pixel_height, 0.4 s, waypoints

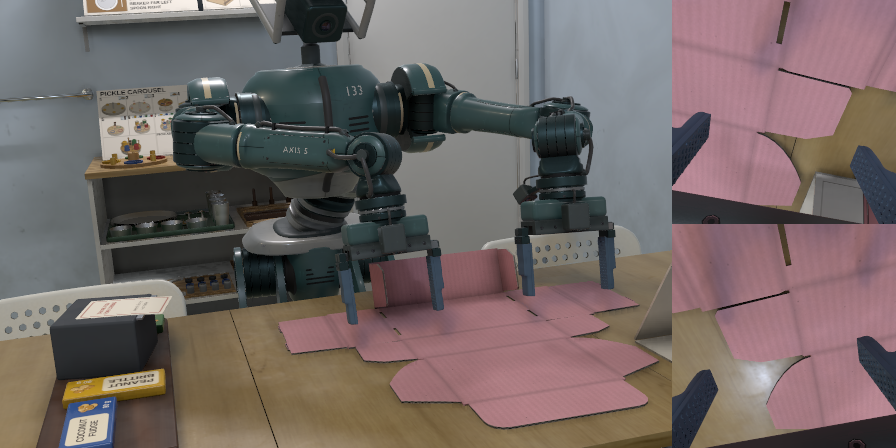R 59 334 990, 7 98 -20, 98 -3 22, 110. L 309 333 1045, 1 98 -21, 98 4 20, 110. Base. Camera 398, -1 21 98, 100 6 0

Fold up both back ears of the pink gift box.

R391334025501500500500 L568308027501500500500 B500500500
